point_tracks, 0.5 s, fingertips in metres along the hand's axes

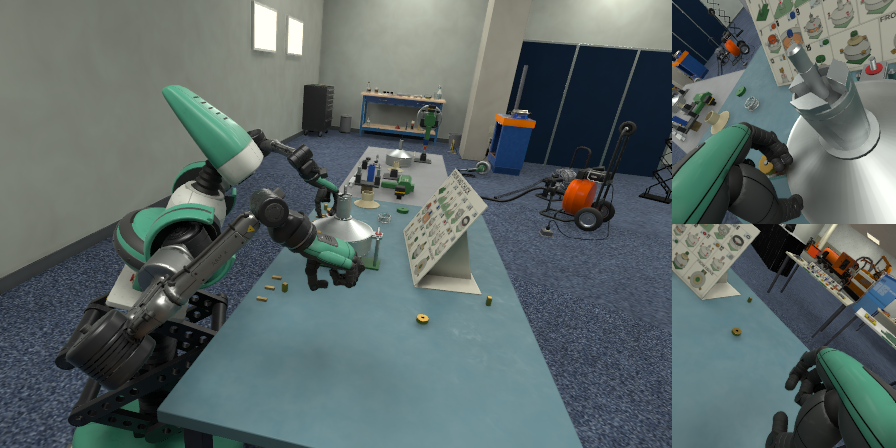R 0 122 758, 5 87 48, 97 -15 17, 15, tips 17 26 106, 17 68 107, 7 43 74, -10 40 66, -21 39 59. L -33 -38 1339, -8 92 37, -80 17 -58, 34, tips 15 -22 125, 24 -72 125, 9 -70 125, -10 -40 66, -21 -39 59. Base. Camera 598, 8 -93 -37
0: (331.7, 232.5, 0.700)
1: (325.9, 288.3, 0.755)
2: (343.8, 285.1, 0.761)
3 thumb: (0.017, 0.026, 0.106)
4 index: (0.017, 0.068, 0.107)
5 middle: (0.007, 0.043, 0.074)
6 ring: (-0.010, 0.040, 0.066)
7 little: (-0.021, 0.039, 0.059)
10: (327.7, 177.3, 1.294)
11: (318.6, 212.9, 1.323)
12: (331.6, 210.5, 1.354)
13 thumb: (0.015, -0.022, 0.125)
14 index: (0.024, -0.072, 0.125)
15 middle: (0.009, -0.070, 0.125)
16 ring: (-0.010, -0.040, 0.066)
17 little: (-0.021, -0.039, 0.059)
base: (0.000, 0.000, 0.000)

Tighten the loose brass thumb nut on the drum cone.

0: (330.9, 231.4, 0.701)
1: (325.2, 287.3, 0.756)
2: (343.2, 284.1, 0.762)
3 thumb: (0.017, 0.025, 0.107)
4 index: (0.017, 0.068, 0.108)
5 middle: (0.007, 0.043, 0.075)
6 ring: (-0.010, 0.040, 0.065)
10: (321.3, 173.8, 1.330)
11: (312.4, 208.6, 1.359)
12: (325.0, 206.3, 1.391)
14 index: (0.024, -0.073, 0.126)
15 middle: (0.006, -0.070, 0.125)
17 little: (-0.022, -0.039, 0.059)
base: (0.000, 0.000, 0.002)
